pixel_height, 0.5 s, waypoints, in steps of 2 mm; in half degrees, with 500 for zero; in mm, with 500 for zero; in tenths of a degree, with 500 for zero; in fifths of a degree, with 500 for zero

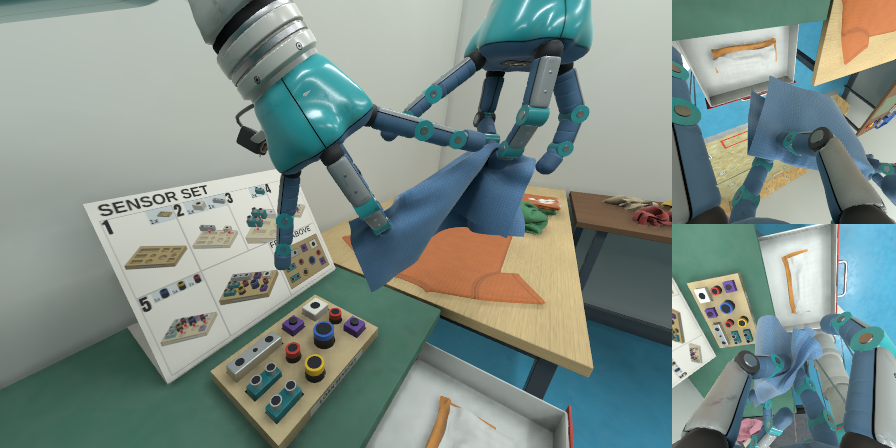R 146 32 248, -8 100 -4, -5 -4 -100, 0, tips 0 -1 119, 50 0 123, 0 11 121, -98 0 107. L 36 79 212, 56 82 13, -8 -10 99, 0, tips 0 0 118, 96 0 109, 0 -12 122, -95 0 110. Base. Head 0 22. Camera 1163, 0 38 93, 100 0 0

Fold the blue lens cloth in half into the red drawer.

R501168559498477499500t500507495i500500500m500489495r500500499 L400214546491483523500t500495497i500500500m500512493r499500499 E500501
